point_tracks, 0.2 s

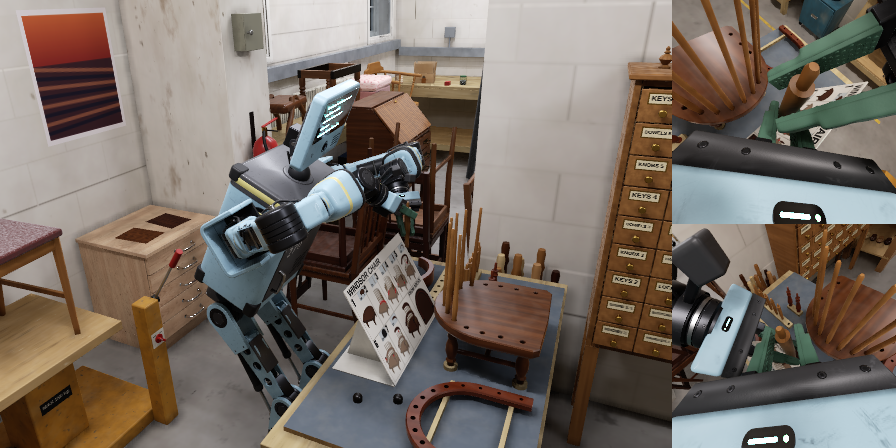R 211 -33 1543, 73 36 58, 49 32 -81, 29. L 210 21 1559, 14 88 -45, -99 9 -14, 16. Base. Camera 1755, -2 -92 -39
0: (379.7, 195.5, 1.473)
1: (402.7, 209.3, 1.563)
2: (412.8, 214.4, 1.523)
10: (398.4, 195.1, 1.613)
11: (400.5, 230.9, 1.556)
12: (412.5, 229.8, 1.562)
base: (0.000, 0.000, 0.000)

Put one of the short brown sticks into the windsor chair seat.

0: (379.7, 195.6, 1.473)
1: (405.7, 210.8, 1.551)
2: (409.8, 212.9, 1.535)
10: (398.5, 195.1, 1.613)
11: (403.2, 230.6, 1.558)
12: (409.9, 230.0, 1.561)
